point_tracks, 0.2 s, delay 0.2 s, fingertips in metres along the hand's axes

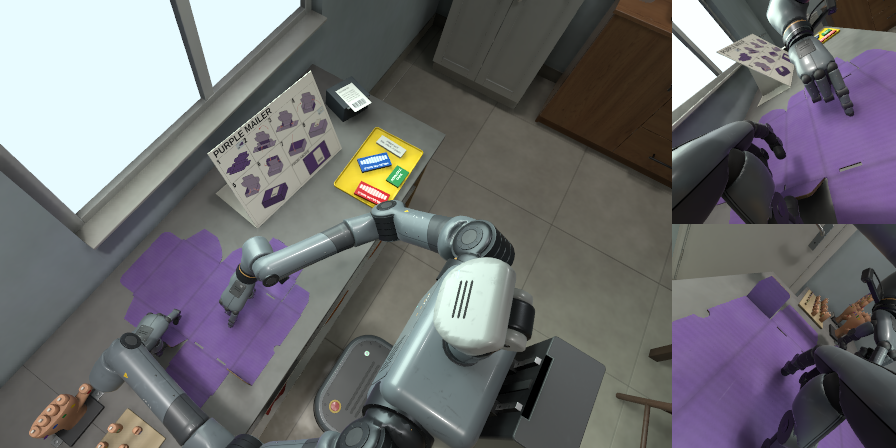R -277 238 1220, -18 40 90, -54 72 -43, 68, tips 17 -12 122, 29 101 125, 6 44 75, -13 40 67. L -450 293 1136, -3 34 94, -26 91 -33, 29, tips 19 -16 108, 27 -80 111, 6 -44 75, -13 -40 67. Camera 1232, 6 -44 -90
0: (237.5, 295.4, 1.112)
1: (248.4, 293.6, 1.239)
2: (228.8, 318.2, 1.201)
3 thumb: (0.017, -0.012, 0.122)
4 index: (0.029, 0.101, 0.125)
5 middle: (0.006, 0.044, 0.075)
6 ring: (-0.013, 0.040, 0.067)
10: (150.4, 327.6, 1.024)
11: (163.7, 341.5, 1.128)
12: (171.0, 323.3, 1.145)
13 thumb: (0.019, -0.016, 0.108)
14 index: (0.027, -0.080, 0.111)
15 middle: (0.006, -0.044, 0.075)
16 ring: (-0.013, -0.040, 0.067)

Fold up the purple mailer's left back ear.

0: (238.4, 296.7, 1.129)
1: (248.2, 296.4, 1.253)
2: (232.1, 316.7, 1.223)
3 thumb: (0.022, 0.003, 0.126)
4 index: (0.028, 0.088, 0.127)
10: (151.0, 327.6, 1.029)
11: (164.8, 341.1, 1.134)
12: (171.8, 323.3, 1.150)
13 thumb: (0.020, -0.016, 0.110)
14 index: (0.027, -0.079, 0.112)
